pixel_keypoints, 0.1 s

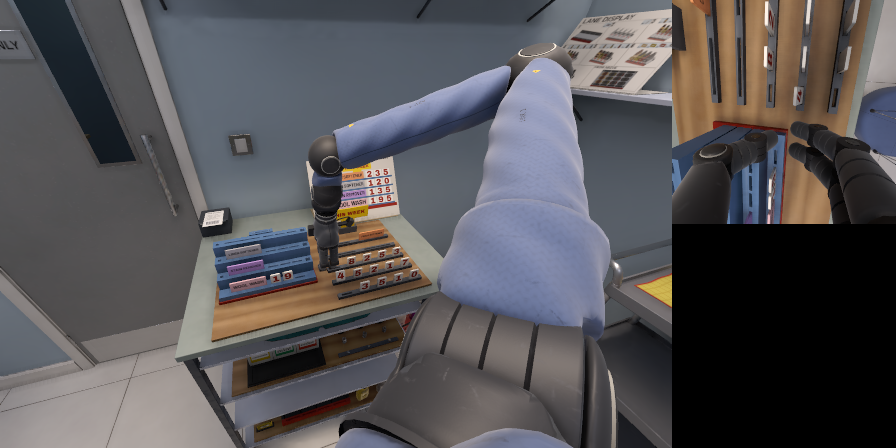R -38 112 817, -6 73 68, 29 67 -69, 14, tips 0 -19 176, 15 18 178, -15 17 178. Base. Head -51 33. Camera 1515, 0 -83 -55

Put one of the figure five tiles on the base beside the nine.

R498508513496546504498554511t500500500i500500500m500500500 B500500500
